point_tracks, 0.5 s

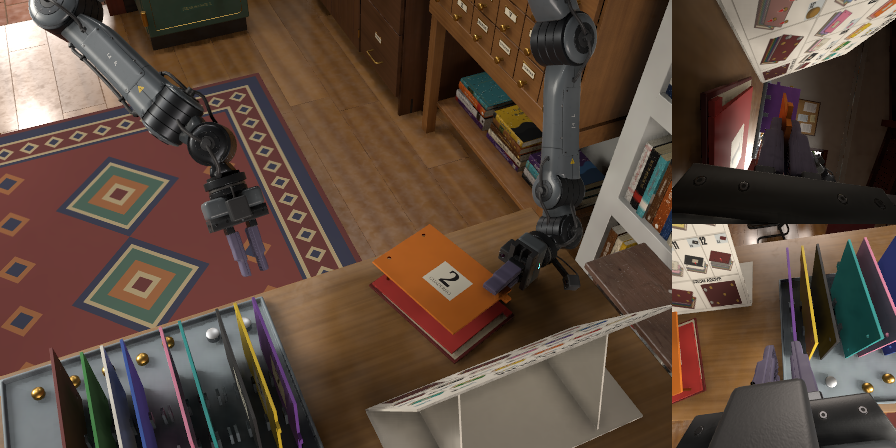R -135 69 1142, 31 95 5, -90 31 -31, 19. L 283 118 1262, -73 50 -47, -1 -68 -73, 9. Base. Camera 1081, -2 -68 -73
0: (229.0, 195.4, 1.136)
1: (263.7, 261.1, 1.148)
2: (241.5, 269.1, 1.136)
10: (531.0, 253.8, 1.318)
11: (492.6, 283.6, 1.251)
12: (490.1, 293.4, 1.272)
base: (0.000, 0.000, 0.000)

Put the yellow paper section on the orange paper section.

0: (207.7, 214.9, 1.143)
1: (240.7, 281.4, 1.146)
2: (217.6, 288.7, 1.136)
10: (530.3, 256.1, 1.323)
11: (491.7, 287.3, 1.260)
12: (489.9, 294.2, 1.275)
